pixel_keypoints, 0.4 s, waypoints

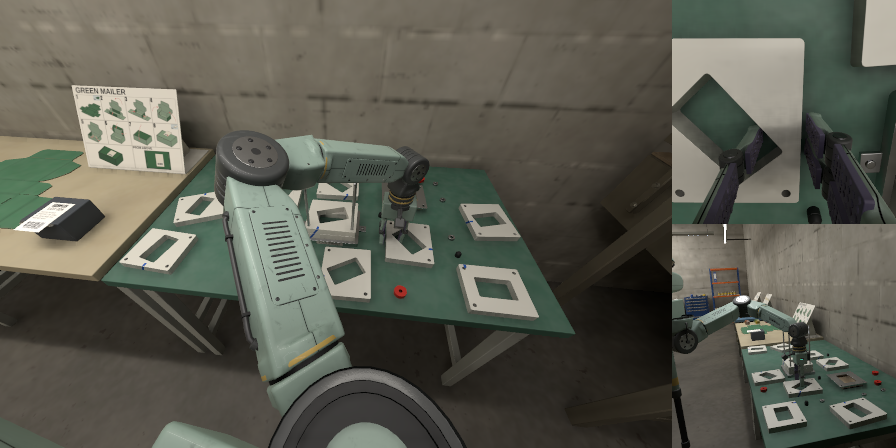R 168 38 733, 0 70 71, -98 -12 13, 42. Base. Camera 569, 0 -70 -71

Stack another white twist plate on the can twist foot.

R561474503557519506551517499
